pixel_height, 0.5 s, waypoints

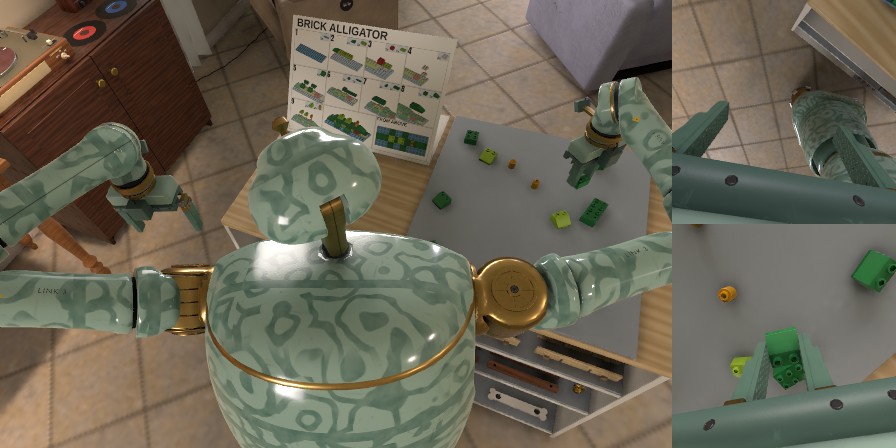R 459 781 625, 1 100 1, 91 -1 41, 30. L -401 661 477, 0 100 0, 100 0 -5, 110. Base. Camera 857, -9 82 56, 99 11 0

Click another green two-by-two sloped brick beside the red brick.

R485172076500525502470 L167224196500500500500
